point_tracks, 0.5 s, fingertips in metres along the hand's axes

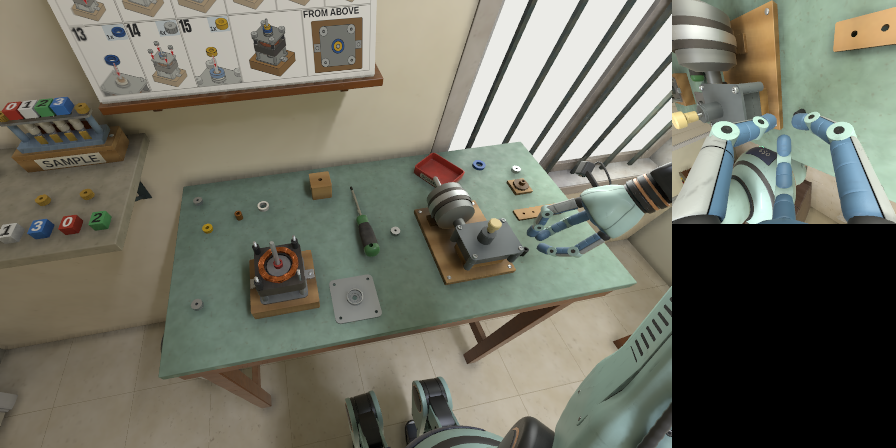R 401 27 605, -56 45 70, 75 63 19, 21, tips 0 -19 147, 16 9 147, -16 9 146. Base. Camera 571, 0 -59 -81
0: (612.9, 206.6, 0.521)
1: (533.7, 230.2, 0.601)
2: (546.8, 243.2, 0.609)
3 thumb: (0.000, -0.019, 0.147)
4 index: (0.016, 0.009, 0.147)
5 middle: (-0.016, 0.009, 0.146)
base: (0.000, 0.000, 0.000)

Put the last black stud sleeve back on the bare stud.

0: (590.8, 197.6, 0.509)
1: (528.3, 229.9, 0.610)
2: (547.2, 243.0, 0.600)
3 thumb: (0.000, -0.018, 0.147)
